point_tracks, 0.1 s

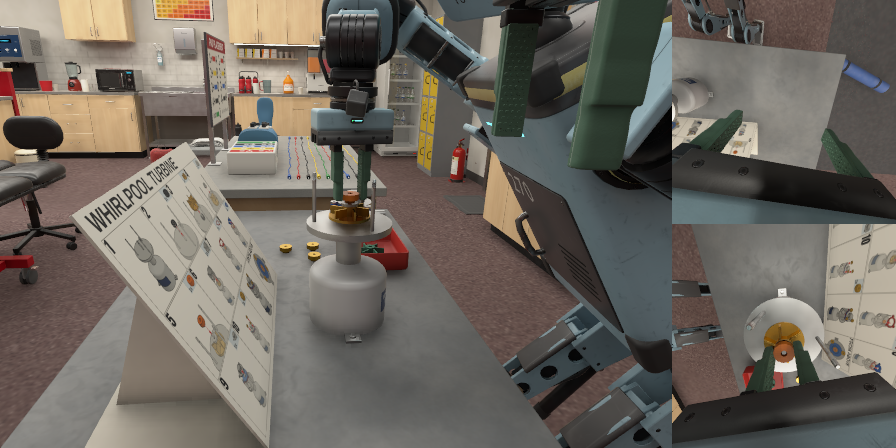R 21 -49 647, -1 95 32, -97 7 -25, 27. L 123 -57 255, -2 95 32, -4 32 -95, 110. Base. Camera 375, 1 -95 -32
0: (351.2, 108.4, 0.609)
1: (363.8, 189.8, 0.653)
2: (334.2, 191.4, 0.641)
10: (583.1, -114.5, 0.216)
11: (602.6, 144.0, 0.194)
12: (505.2, 117.7, 0.317)
base: (0.000, 0.000, 0.000)

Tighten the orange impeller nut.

0: (350.5, 108.3, 0.610)
1: (360.9, 190.2, 0.650)
2: (337.1, 190.6, 0.647)
10: (582.9, -114.5, 0.216)
11: (602.4, 144.0, 0.194)
12: (505.1, 117.7, 0.317)
